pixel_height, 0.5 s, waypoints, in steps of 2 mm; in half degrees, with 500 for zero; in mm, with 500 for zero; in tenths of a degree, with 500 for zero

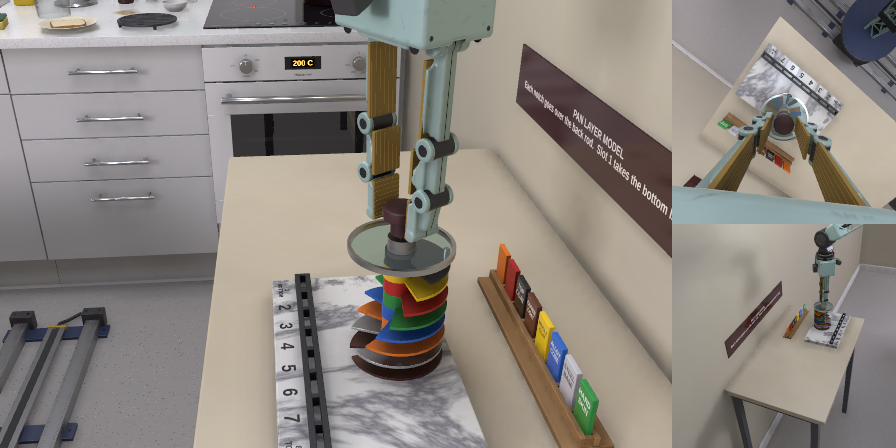R 64 297 602, 0 100 0, -58 0 81, 46. Base. Camera 1377, 0 47 88, 100 0 0

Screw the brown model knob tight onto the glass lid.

R402202540500407500500 B500500500
